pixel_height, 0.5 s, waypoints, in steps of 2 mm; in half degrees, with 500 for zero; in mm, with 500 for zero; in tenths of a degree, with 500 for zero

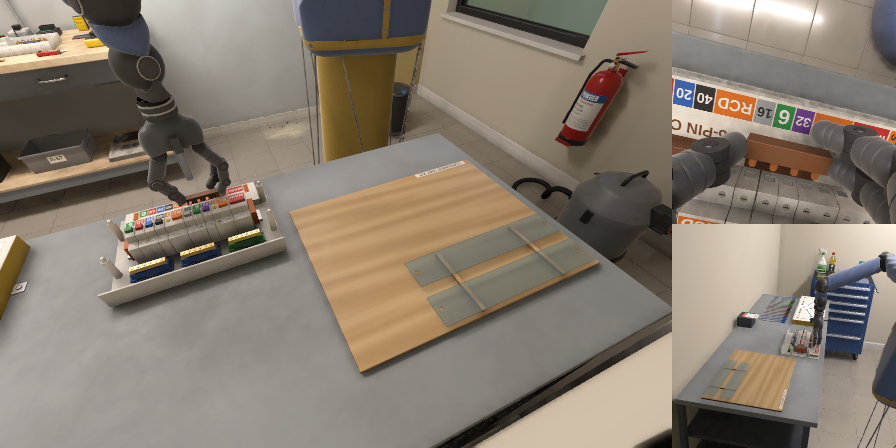R -325 417 526, 0 100 1, 84 -1 54, 55, tips 0 -40 177, 15 30 177, -15 46 178. Base. Camera 1337, -2 71 70, 100 3 0

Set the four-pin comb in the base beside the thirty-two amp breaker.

R199194453500500500485t500510498i500500500m500483497 B500500500
